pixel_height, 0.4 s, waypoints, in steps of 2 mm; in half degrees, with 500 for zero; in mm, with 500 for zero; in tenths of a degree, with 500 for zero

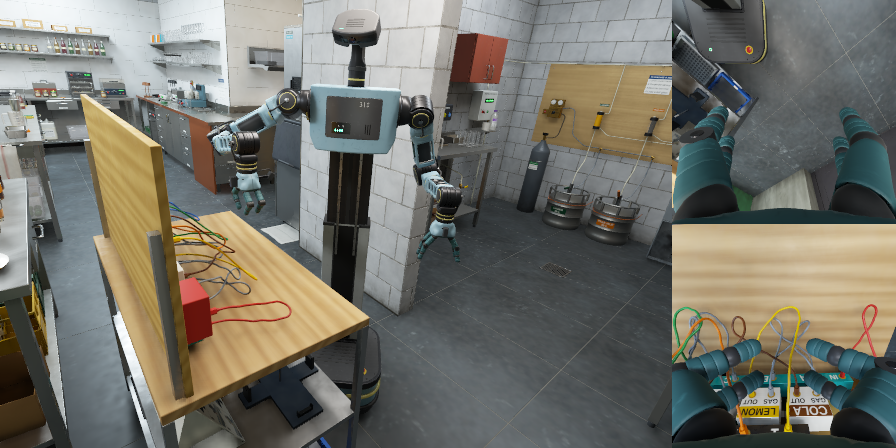R -256 431 1080, -1 100 0, 59 0 -81, 39, tips 19 -28 112, 19 28 112, -19 28 112, -19 -28 112. L 397 588 1156, 0 100 0, 100 0 -7, 112, tips 19 66 131, 19 -66 131, -19 -66 131, -19 66 131. Base. Camera 1540, 2 39 92, 100 -5 0

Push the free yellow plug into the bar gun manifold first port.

R252210556501500498501t500499500i500501500m500500500r500500500 L437254476500500500500t500500500r500500500 B500500500
